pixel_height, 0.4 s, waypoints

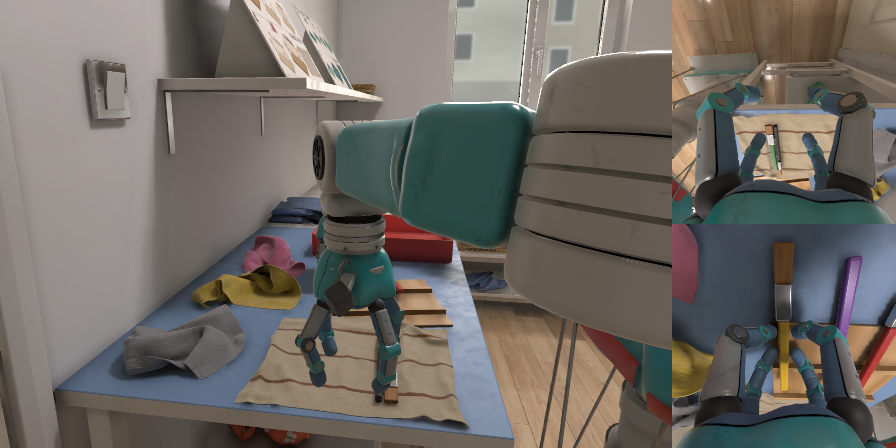R 1 345 936, 0 100 -10, 76 -6 -64, 26, tips 0 -20 123, 20 0 123, 0 20 123, -20 0 123. L 19 259 439, 0 100 -1, -82 0 -57, 70, tips 0 42 123, 41 0 123, 0 -42 123, -41 0 123. Base. Camera 371, 0 24 97, 100 0 0

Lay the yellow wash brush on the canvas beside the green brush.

R335275022500500500494t500503500i495500500m500497500r504500500 L352361112500500500501t500500500i500500500m500500500r500500500 B500500500
